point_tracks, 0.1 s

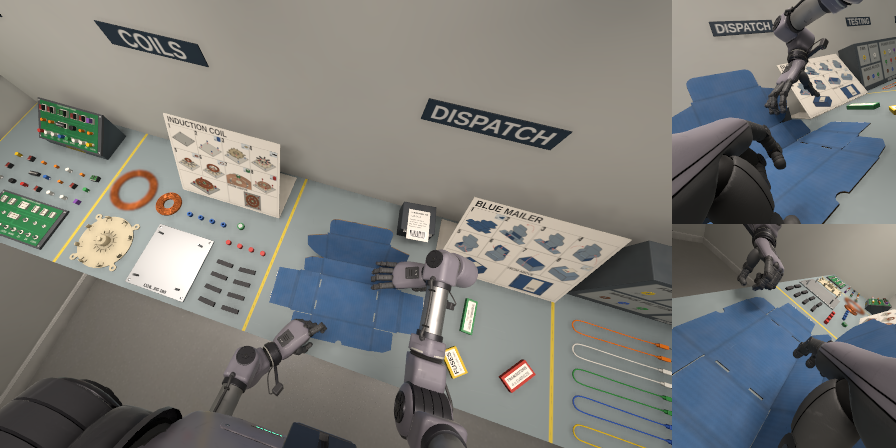R 204 201 822, 3 41 91, -99 -9 7, 96, tips 15 -37 107, 29 132 104, 5 133 105, -19 133 102, -45 124 83. L -58 350 804, 55 26 80, -55 83 11, 29, tips 16 -16 108, 24 -77 110, 5 -44 75, -11 -40 66, -27 -38 60. Base. Camera 1788, 0 -36 -93
0: (407.4, 278.0, 0.713)
1: (417.2, 287.9, 0.818)
2: (380.5, 284.1, 0.826)
3: (0.015, -0.037, 0.107)
4: (0.029, 0.132, 0.104)
5: (0.005, 0.133, 0.105)
6: (-0.019, 0.133, 0.102)
7: (-0.045, 0.124, 0.083)
10: (290.0, 339.3, 0.708)
11: (312.1, 341.4, 0.807)
12: (320.6, 329.0, 0.801)
13: (0.016, -0.016, 0.108)
14: (0.024, -0.077, 0.110)
15: (0.005, -0.044, 0.075)
16: (-0.011, -0.040, 0.066)
17: (-0.027, -0.038, 0.060)
base: (0.000, 0.000, 0.000)

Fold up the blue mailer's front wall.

0: (407.4, 278.1, 0.713)
1: (417.2, 287.9, 0.819)
2: (380.5, 284.2, 0.826)
3: (0.015, -0.038, 0.106)
4: (0.029, 0.132, 0.105)
7: (-0.045, 0.125, 0.081)
10: (291.1, 339.6, 0.709)
11: (313.1, 341.7, 0.807)
12: (321.6, 329.4, 0.802)
16: (-0.011, -0.040, 0.067)
